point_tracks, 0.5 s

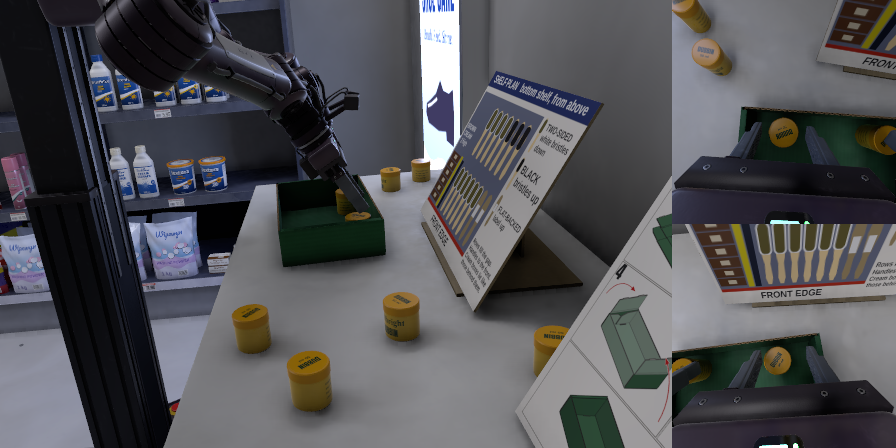R 39 -45 992, 58 76 31, 6 34 -94, 63. L 20 -89 1163, 45 82 35, 10 34 -94, 62. Base. Camera 389, -8 -94 -34
0: (316.8, 142.4, 0.955)
1: (354.9, 190.7, 1.031)
2: (359.7, 204.7, 0.953)
10: (317.8, 127.8, 1.122)
11: (347.2, 185.2, 1.125)
12: (342.5, 174.4, 1.202)
base: (0.000, 0.000, 0.000)

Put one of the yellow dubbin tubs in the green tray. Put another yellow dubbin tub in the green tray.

0: (338.8, 145.9, 0.855)
1: (393.4, 196.4, 0.914)
2: (382.8, 218.5, 0.831)
10: (340.6, 107.0, 1.154)
11: (367.3, 164.8, 1.150)
12: (360.6, 154.0, 1.241)
